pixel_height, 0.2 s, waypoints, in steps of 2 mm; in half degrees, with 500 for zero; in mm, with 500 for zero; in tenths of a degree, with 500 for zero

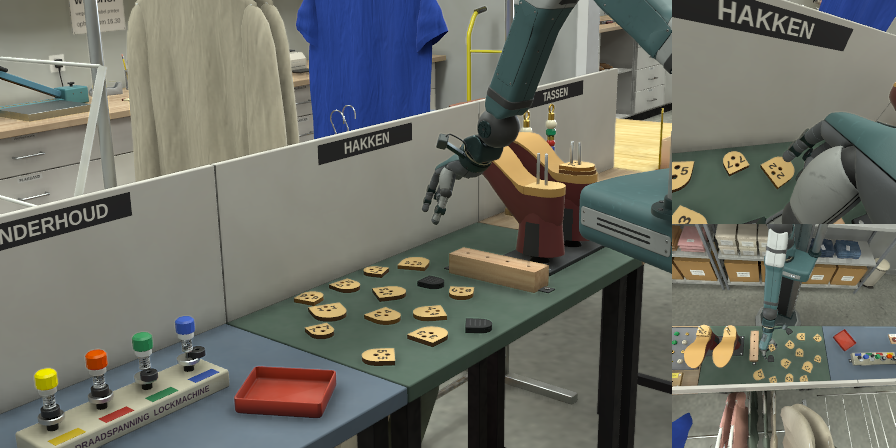R 170 486 1752, -41 91 -6, -13 0 99, 50, tips 16 2 125, 15 91 126, 6 44 74. Base. Camera 1440, -1 28 96, 100 4 0

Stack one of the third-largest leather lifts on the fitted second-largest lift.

R412236455500491500501t499500500i500500500m500500500 B500500500
